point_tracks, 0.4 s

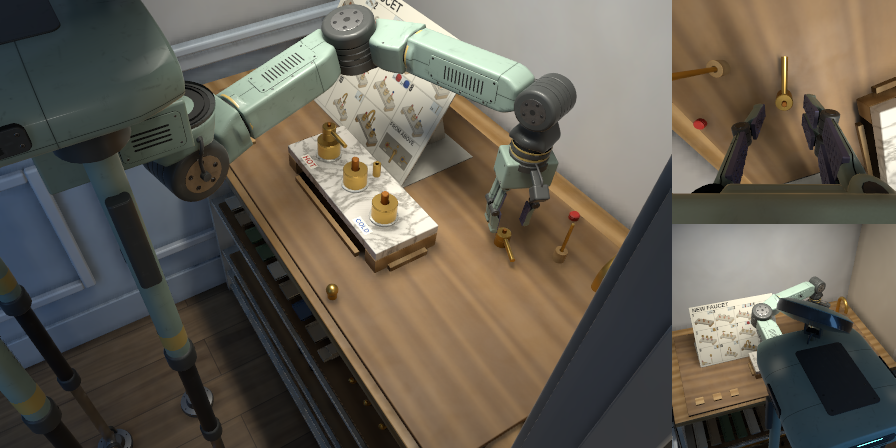R 311 -13 1041, 0 68 73, -100 5 -5, 48. Base. Camera 838, 0 -68 -73
0: (524.0, 165.2, 0.954)
1: (526.8, 214.6, 1.043)
2: (489.5, 216.6, 1.040)
base: (0.000, 0.000, 0.000)

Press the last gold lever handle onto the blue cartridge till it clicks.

0: (519.2, 180.3, 0.978)
1: (522.4, 227.4, 1.067)
2: (485.8, 229.2, 1.065)
